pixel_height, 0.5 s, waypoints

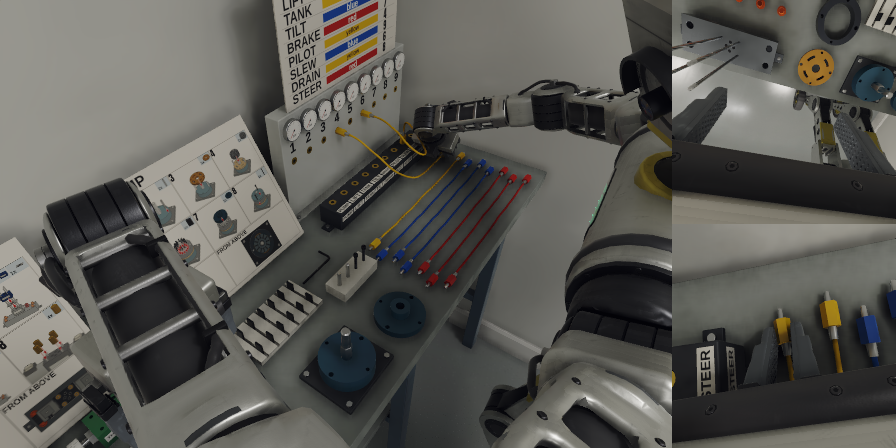R 270 720 1090, 36 77 53, 83 0 -56, 15. L -167 418 233, 0 100 0, 57 0 82, 110. Base. Camera 735, -3 67 74, 100 4 0

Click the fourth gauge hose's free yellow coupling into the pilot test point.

R461149064500501503485 L183384317 B500500500
